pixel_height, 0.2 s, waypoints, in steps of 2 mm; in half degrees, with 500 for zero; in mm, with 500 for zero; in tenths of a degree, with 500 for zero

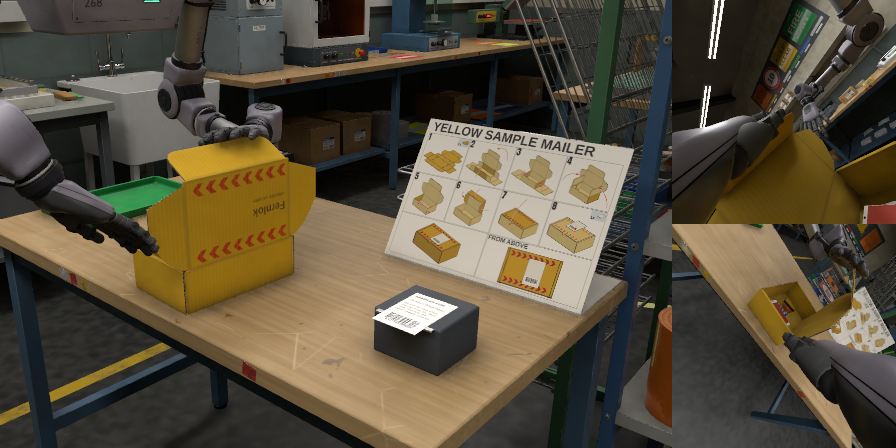R -358 400 913, 11 95 -29, 59 17 79, 29, tips 56 104 74, 30 143 97, 5 153 102, -20 145 98, -44 122 85. L -189 347 1237, -1 69 -73, 22 71 67, 30, tips 55 -103 75, 30 -143 96, 5 -153 102, -20 -145 98, -44 -121 87. Base. Camera 1342, 0 33 94, 100 0 0

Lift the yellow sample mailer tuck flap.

R087272471500500500499i500500500m500500500r500500500l500500500 L231179494501500502501t500500500i500500501r500500500l500501501 B500500500
